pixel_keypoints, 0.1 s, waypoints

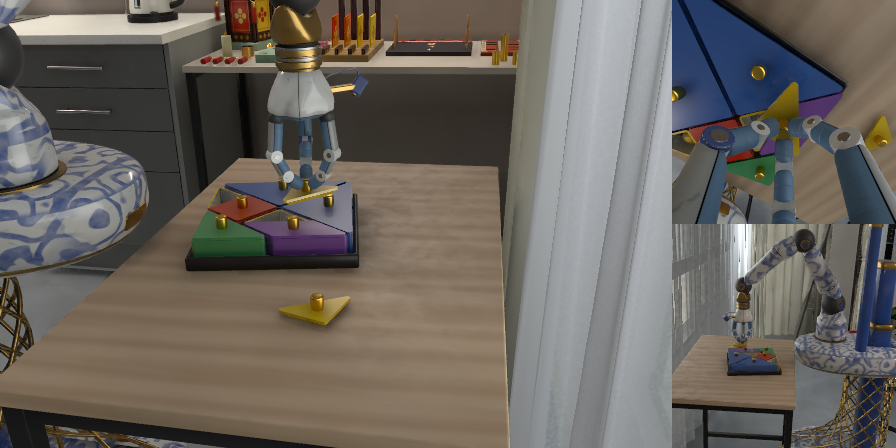R -42 -64 912, 4 92 39, -1 39 -92, 9, tips 0 -13 146, 11 6 146, -11 6 146. Base. Camera 409, -3 -92 -40

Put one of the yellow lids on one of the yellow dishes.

R459299503464425498462432508t500511495i486492491m515491491 B500500500
